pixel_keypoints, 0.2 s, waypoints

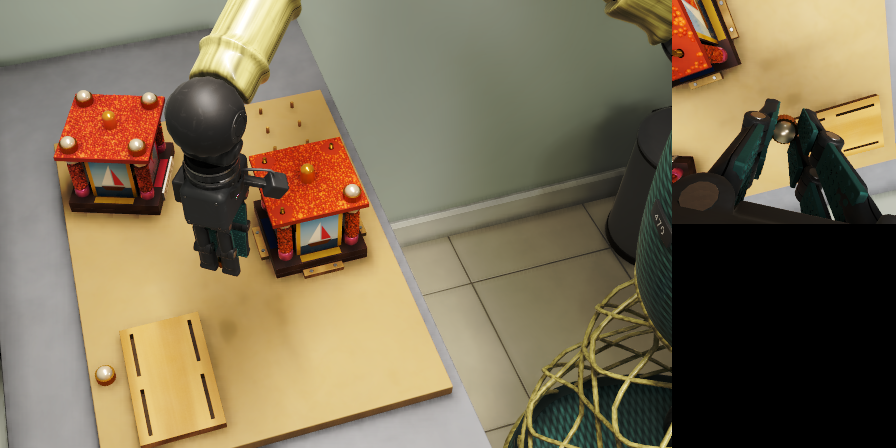R -142 35 1160, 0 65 76, -30 72 -63, 21. Camera 1077, 0 -65 -76

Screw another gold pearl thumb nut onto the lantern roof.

R401397508407482506409511509
